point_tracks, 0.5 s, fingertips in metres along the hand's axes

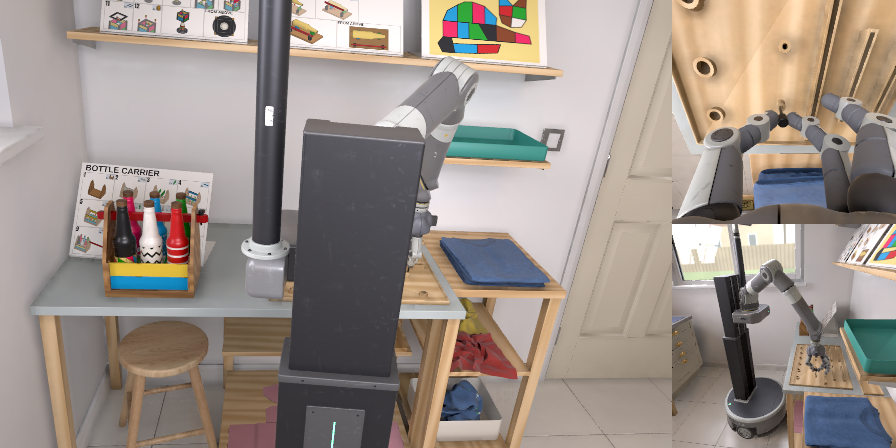R 237 109 1733, -10 90 44, -11 -44 89, 9, tips 0 -19 176, 30 57 178, 0 13 179, -30 57 178. Base. Camera 814, 9 -92 -38
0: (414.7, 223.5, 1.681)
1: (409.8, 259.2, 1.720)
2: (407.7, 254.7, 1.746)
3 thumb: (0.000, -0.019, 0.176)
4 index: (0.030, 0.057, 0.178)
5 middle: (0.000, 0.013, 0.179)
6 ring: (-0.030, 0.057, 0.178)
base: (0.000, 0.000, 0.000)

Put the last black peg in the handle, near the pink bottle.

0: (398.2, 203.9, 1.642)
1: (393.3, 240.2, 1.685)
2: (392.0, 237.2, 1.703)
3 thumb: (0.000, -0.005, 0.171)
5 middle: (0.000, -0.005, 0.171)
